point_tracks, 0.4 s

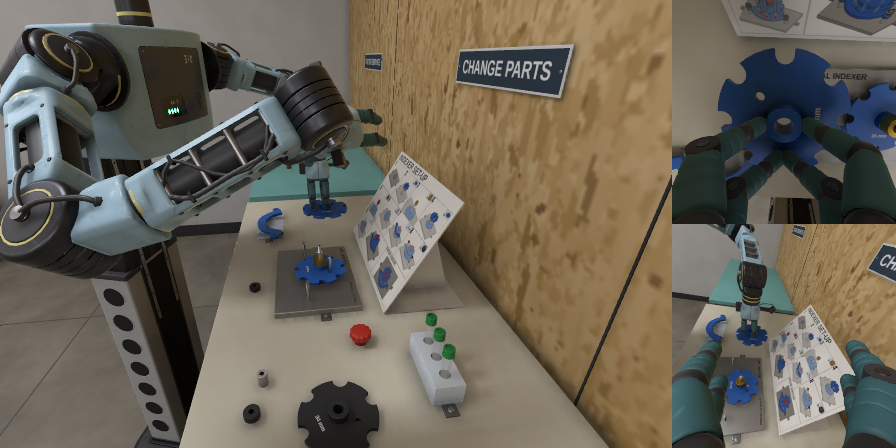R 10 -141 589, 15 -8 98, 96 -23 -17, 112, tips 19 -66 131, 19 66 131, -19 66 131, -19 -66 131. L -51 -61 1005, 2 89 45, 15 44 -89, 29, tips 19 22 130, 19 -23 131, -19 -6 131, -19 5 131. Base. Camera 1378, -1 -90 -44
0: (329.0, 127.0, 0.471)
1: (304.7, 150.7, 0.600)
2: (378.8, 129.7, 0.578)
3: (0.019, -0.066, 0.131)
4: (0.019, 0.066, 0.131)
5: (-0.019, 0.066, 0.131)
6: (-0.019, -0.066, 0.131)
10: (315.7, 161.9, 0.951)
11: (318.3, 205.2, 0.984)
12: (316.6, 198.8, 1.027)
13: (0.019, 0.022, 0.130)
14: (0.019, -0.023, 0.131)
15: (-0.019, -0.006, 0.131)
16: (-0.019, 0.005, 0.131)
base: (0.000, 0.000, 0.000)

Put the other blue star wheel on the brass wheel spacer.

0: (328.8, 127.0, 0.470)
1: (304.5, 150.8, 0.600)
2: (378.6, 129.6, 0.577)
10: (314.4, 165.6, 0.863)
11: (311.5, 211.1, 0.907)
12: (321.6, 207.6, 0.926)
13: (0.019, 0.014, 0.128)
14: (0.019, -0.009, 0.126)
15: (-0.019, 0.008, 0.123)
16: (-0.019, -0.011, 0.123)
